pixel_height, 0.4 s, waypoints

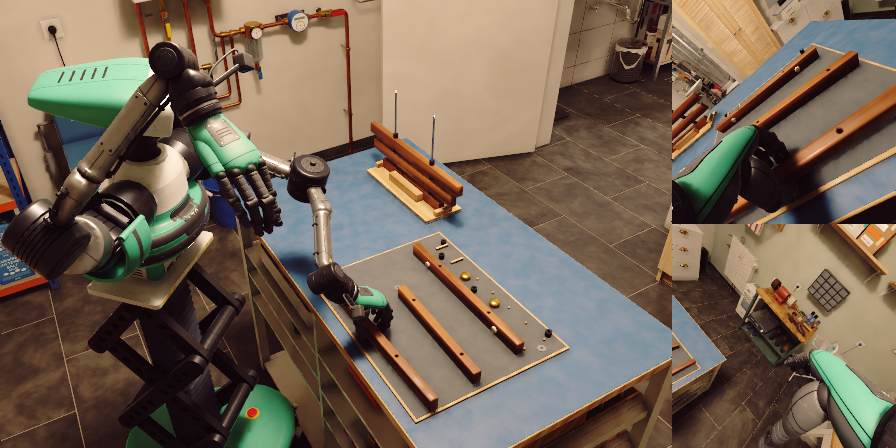R -151 502 753, 0 100 0, 70 0 -72, 96, tips 15 -12 123, 21 106 124, 4 106 125, -13 107 122, -28 104 102. L 38 1057 1037, 0 100 -1, -87 0 -49, 36, tips 15 -21 124, 21 -72 125, 4 -73 125, -13 -73 122, -28 -75 109. Base. Camera 1096, -3 58 81, 100 5 0

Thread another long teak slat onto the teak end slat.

R247204594 L372329039500500500488t500494500i500506500m500507500r500508500l500507500 B500500500
